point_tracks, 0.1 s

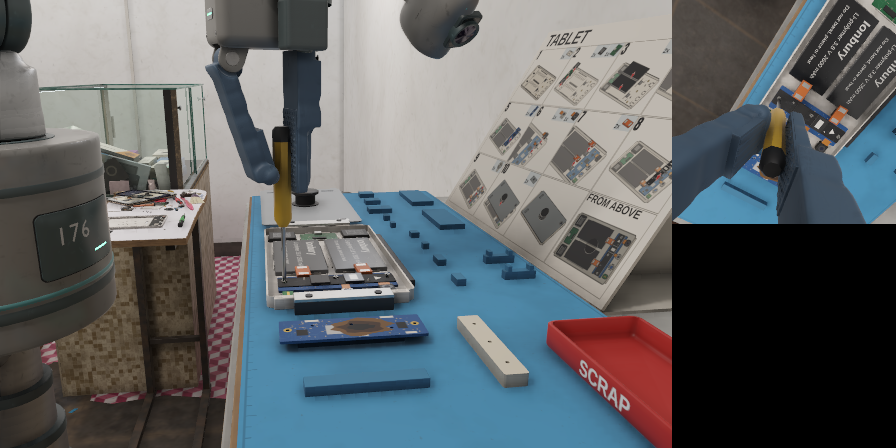R -39 -40 461, -1 97 26, 91 -10 41, 12. Base. Camera 203, 0 -97 -26
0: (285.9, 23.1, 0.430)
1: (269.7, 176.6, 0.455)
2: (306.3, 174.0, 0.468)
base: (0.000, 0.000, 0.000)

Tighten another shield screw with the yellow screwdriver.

0: (285.8, 27.6, 0.430)
1: (274.9, 180.0, 0.459)
2: (303.0, 179.6, 0.461)
